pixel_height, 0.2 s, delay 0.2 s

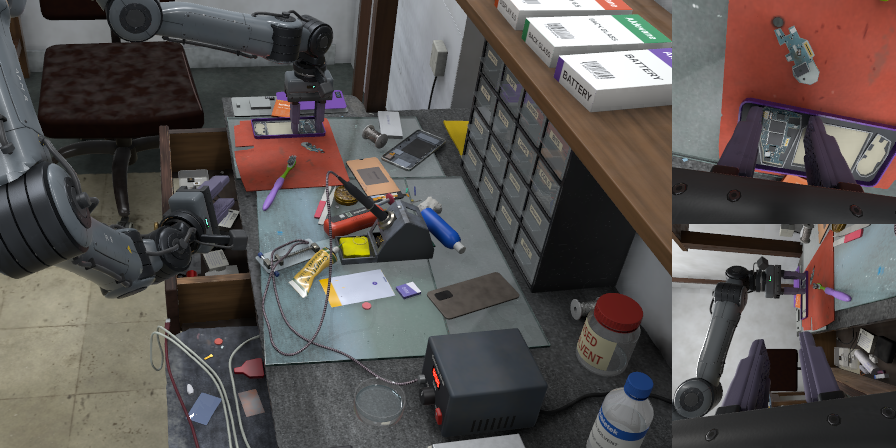R -137 767 1071, 31 12 94, 21 96 -19, 30. L -4 883 1497, 0 100 -1, -98 -1 -22, 41. Base. Camera 902, 4 61 79, 100 -7 0

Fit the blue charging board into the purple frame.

R220192135 L306120032500500500500 B500500500
